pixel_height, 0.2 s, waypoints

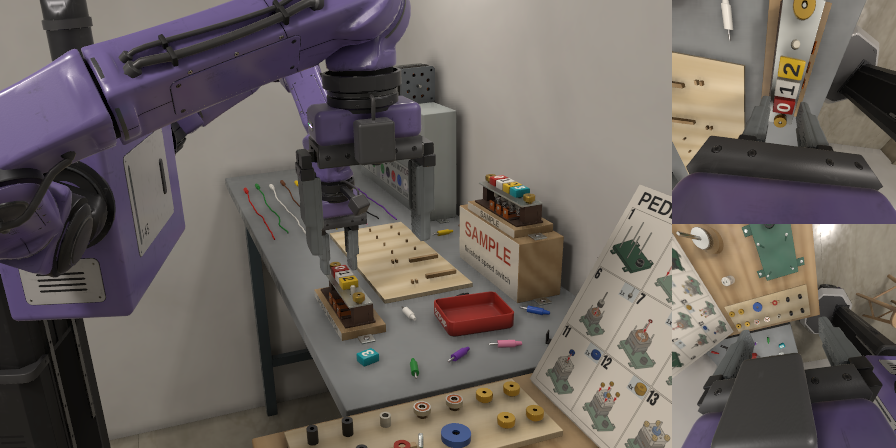R 17 232 599, 0 100 0, -98 0 -22, 94. L -23 467 1063, 0 100 0, -96 0 -28, 38. Base. Camera 545, -2 35 94, 100 6 0

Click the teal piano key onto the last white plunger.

R367231313 L339257095500497500500 B500500500
